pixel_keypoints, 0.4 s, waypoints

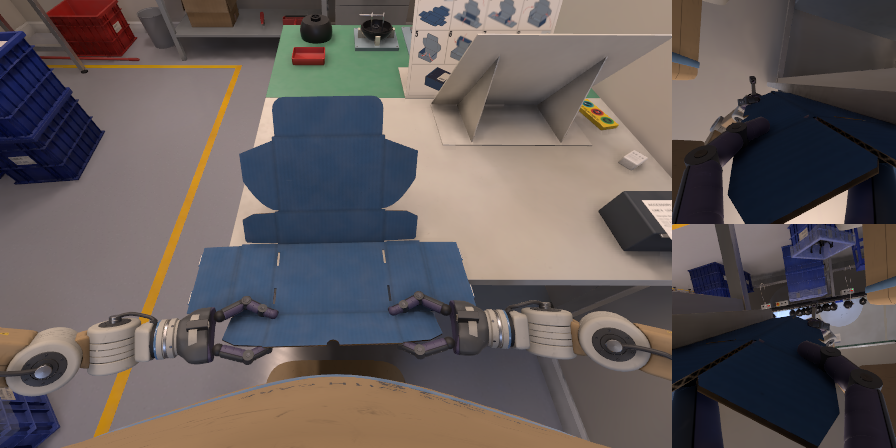R 106 177 507, -96 4 28, -18 69 -71, 26, tips 0 -23 144, 0 20 144. L -114 182 503, 95 -1 31, -24 -67 70, 26, tips 0 23 144, 0 -21 144. Base. Head 0 56. Camera 1338, 0 -56 -83

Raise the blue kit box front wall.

R625607473557620492555629506t500509499i500489498 L364615480435623495438633509t500491500i500511499 B500500500 E501500
